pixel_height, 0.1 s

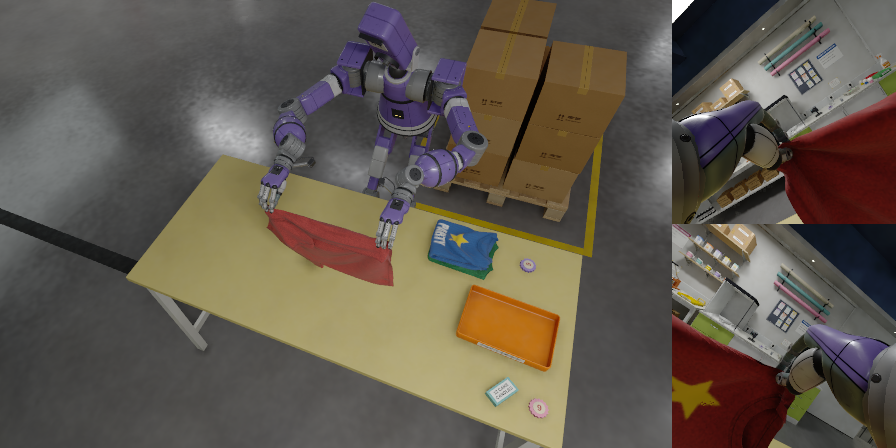R -266 1084 878, -25 76 -59, -29 -64 -71, 0, tips 16 44 122, 22 58 126, 4 58 126, -13 51 122. L 81 1084 729, -25 77 -59, 30 64 71, 1, tips 17 -44 122, 22 -60 126, 4 -60 125, -13 -54 122. Base. Camera 1432, -4 80 60, 100 5 0

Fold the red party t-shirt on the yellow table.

R267206374492500504500t503525487i498481492m501489495r500500500 L380240375492500504499t501476488i499520492m500509496r500500500 B500500500
